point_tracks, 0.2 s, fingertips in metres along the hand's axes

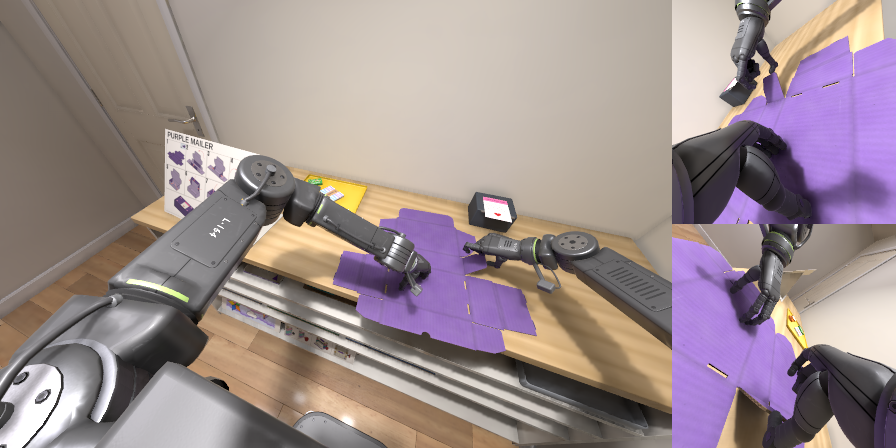R 398 97 634, -6 44 90, -84 -51 20, 31, tips 12 9 91, 13 70 92, 5 37 62, -8 34 56, -18 33 50. L 215 160 628, 1 71 70, -87 35 -35, 67, tips 12 0 105, 17 -78 106, 3 -80 105, -10 -81 102, -23 -80 90. Base. Camera 567, 0 -72 -70
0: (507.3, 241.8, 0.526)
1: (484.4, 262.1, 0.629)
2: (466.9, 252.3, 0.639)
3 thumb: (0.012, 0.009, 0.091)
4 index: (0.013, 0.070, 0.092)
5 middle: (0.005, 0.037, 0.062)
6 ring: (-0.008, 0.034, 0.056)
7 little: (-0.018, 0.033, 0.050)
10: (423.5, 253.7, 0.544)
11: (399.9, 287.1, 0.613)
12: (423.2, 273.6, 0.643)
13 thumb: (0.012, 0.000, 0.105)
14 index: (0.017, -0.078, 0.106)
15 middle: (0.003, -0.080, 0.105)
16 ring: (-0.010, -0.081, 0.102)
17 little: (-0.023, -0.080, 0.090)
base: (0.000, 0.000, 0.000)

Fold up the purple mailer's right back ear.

0: (485.7, 236.4, 0.534)
1: (465.8, 257.3, 0.637)
2: (449.7, 248.0, 0.646)
3 thumb: (0.015, 0.011, 0.090)
4 index: (0.013, 0.069, 0.091)
6 ring: (-0.008, 0.034, 0.055)
10: (422.3, 255.6, 0.550)
11: (399.4, 288.3, 0.619)
12: (421.6, 275.5, 0.648)
13 thumb: (0.013, -0.003, 0.105)
15 middle: (0.004, -0.078, 0.105)
17 little: (-0.024, -0.081, 0.089)
